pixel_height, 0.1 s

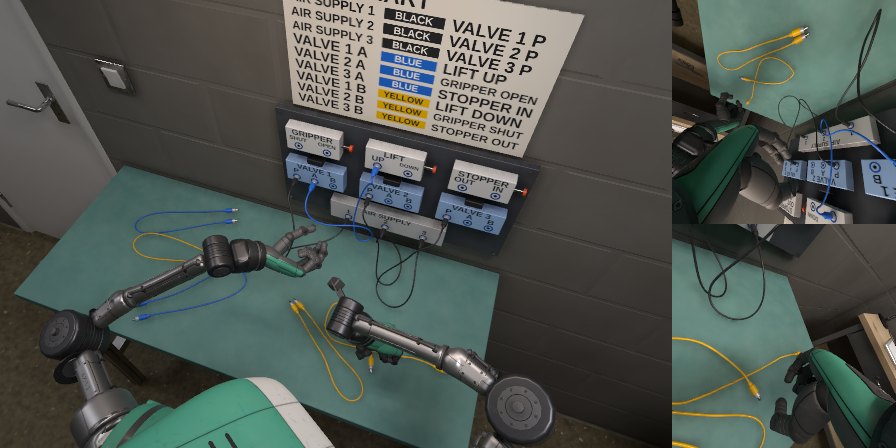R 83 1015 389, -12 98 -18, 94 17 30, 12, tips 17 28 107, 17 66 108, 6 44 74, -10 40 66, -21 39 59. L -50 835 578, 73 -3 68, -42 -81 41, 29, tips 15 -25 124, 24 -69 125, 6 -68 125, -10 -40 66, -22 -39 60. Base. Camera 1104, -1 80 59, 100 1 0

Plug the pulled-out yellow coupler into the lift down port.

R374358073507515493499t500500500i500500500m500500500r500500499l500500500 L314238269500500500501t500500500m500500500r500500500l500500500
